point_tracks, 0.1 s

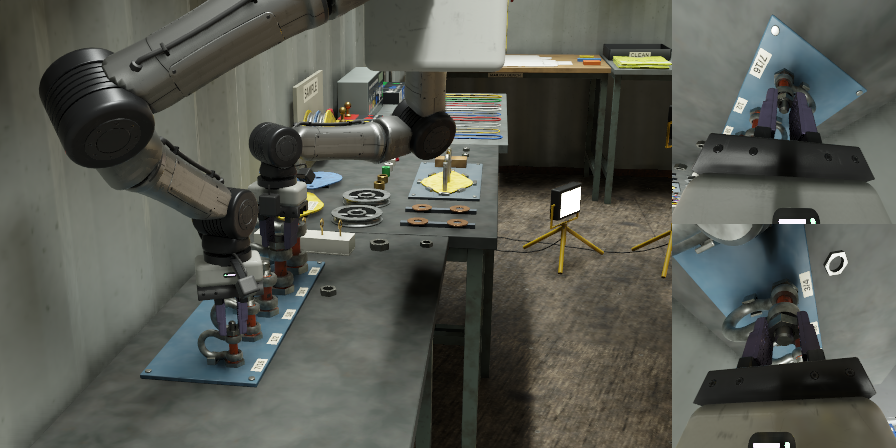R -102 27 1523, 2 95 30, 95 8 -31, 32. L -155 147 1259, 2 95 30, -98 8 -18, 18. Base. Camera 597, -2 -95 -31
0: (275.8, 173.4, 1.486)
1: (265.2, 236.6, 1.531)
2: (292.1, 239.1, 1.514)
10: (226.2, 245.8, 1.223)
11: (218.1, 322.9, 1.256)
12: (243.8, 320.4, 1.263)
base: (0.000, 0.000, 0.000)

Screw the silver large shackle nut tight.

0: (275.8, 173.4, 1.486)
1: (262.4, 235.9, 1.535)
2: (295.0, 239.8, 1.510)
10: (227.0, 245.8, 1.223)
11: (214.4, 322.7, 1.257)
12: (247.6, 320.6, 1.262)
